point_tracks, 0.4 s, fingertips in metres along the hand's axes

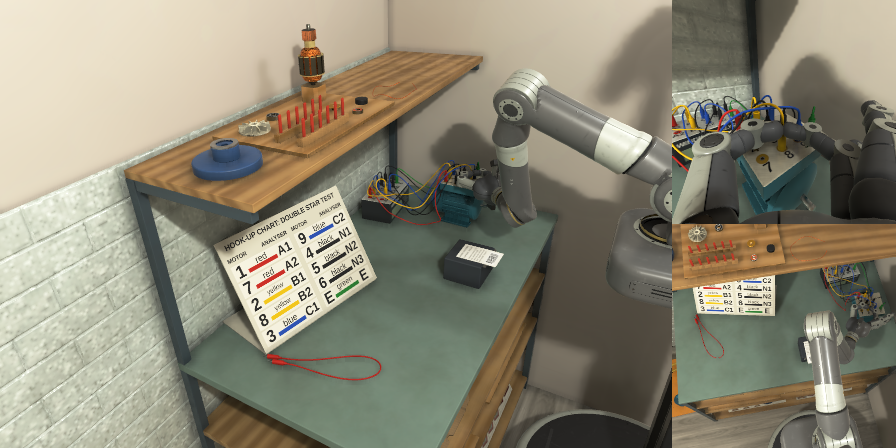R 449 -170 1711, -26 -47 85, 96 -17 20, 0, tips 0 -13 159, 30 106 171, 0 8 161, -30 106 171. Base. Camera 910, -6 -87 -49
0: (489.3, 186.4, 1.609)
1: (467.9, 172.1, 1.709)
2: (473.5, 171.2, 1.713)
3 thumb: (0.000, -0.013, 0.159)
4 index: (0.030, 0.106, 0.171)
5 middle: (0.000, 0.008, 0.161)
6 ring: (-0.030, 0.106, 0.171)
base: (0.000, 0.000, 0.000)

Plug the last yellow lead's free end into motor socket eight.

0: (489.3, 185.5, 1.608)
1: (467.8, 171.5, 1.708)
2: (473.6, 170.5, 1.712)
3 thumb: (0.000, -0.019, 0.158)
4 index: (0.030, 0.120, 0.160)
5 middle: (0.000, 0.014, 0.159)
6 ring: (-0.030, 0.119, 0.162)
